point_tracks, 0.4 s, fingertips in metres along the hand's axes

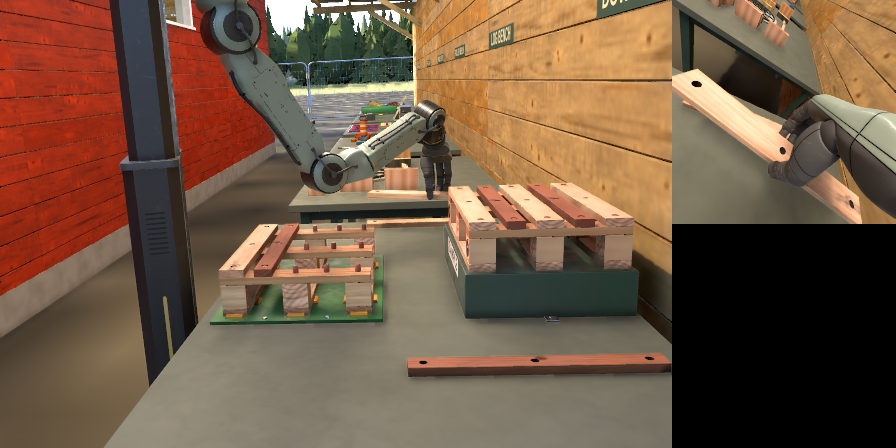R 287 -97 1847, 5 97 22, 33 -23 92, 44, tips 20 24 148, 28 88 150, 6 87 150, -16 85 146. Base. Camera 459, -5 -97 -22
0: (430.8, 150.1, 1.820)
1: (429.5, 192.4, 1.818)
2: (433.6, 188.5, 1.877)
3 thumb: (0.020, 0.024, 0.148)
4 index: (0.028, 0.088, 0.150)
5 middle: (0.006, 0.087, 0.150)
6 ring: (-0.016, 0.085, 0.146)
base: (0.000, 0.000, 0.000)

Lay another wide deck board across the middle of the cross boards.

0: (430.7, 151.8, 1.812)
1: (429.2, 193.8, 1.817)
2: (432.8, 190.8, 1.862)
3 thumb: (0.022, 0.059, 0.138)
4 index: (0.027, 0.066, 0.145)
5 middle: (0.005, 0.077, 0.147)
6 ring: (-0.016, 0.080, 0.145)
base: (0.000, 0.000, 0.001)
